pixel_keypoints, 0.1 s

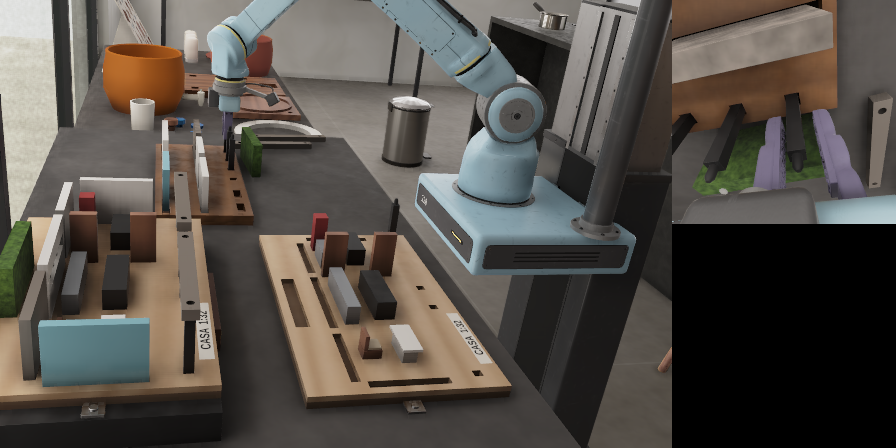R -233 -195 1513, -11 91 39, -22 -41 88, 22. Base. Camera 508, 11 -91 -40

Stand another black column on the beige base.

R395280500392367504391360496 B500500500
